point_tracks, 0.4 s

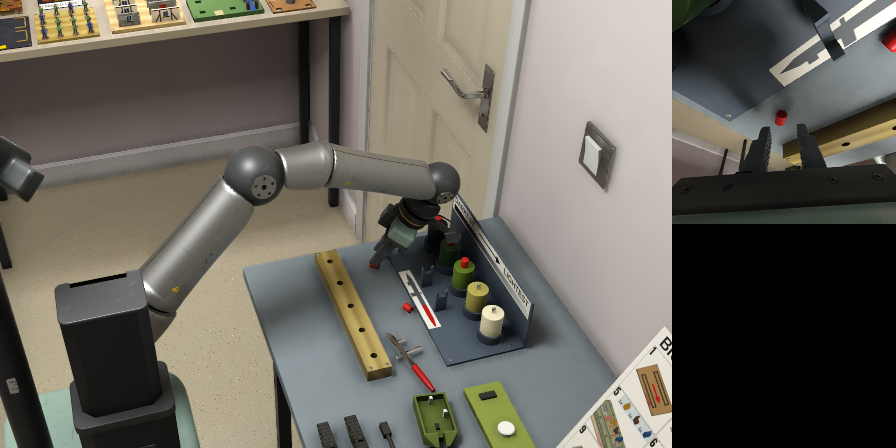R 84 59 1820, -47 60 65, -26 61 -75, 30. Base. Camera 1241, 1 -77 -63
0: (409.0, 216.1, 1.742)
1: (380.3, 244.8, 1.839)
2: (374.7, 260.7, 1.802)
base: (0.000, 0.000, 0.000)

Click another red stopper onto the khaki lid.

0: (412.5, 225.4, 1.732)
1: (384.8, 244.9, 1.839)
2: (372.5, 258.9, 1.806)
